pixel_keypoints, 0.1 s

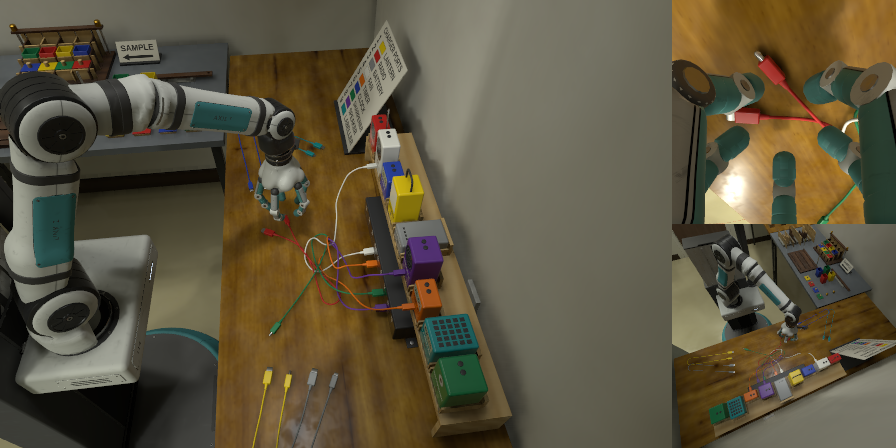R -124 -45 1099, 2 67 74, 34 69 -64, 52, tips 0 -34 147, 32 -10 146, 19 27 147, -20 28 146, -32 -10 146. Base. Camera 906, 1 -63 -78

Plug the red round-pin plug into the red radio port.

R445420504445461502453487507t500500500i500500500m501500499r500500500l500500500 B500500500
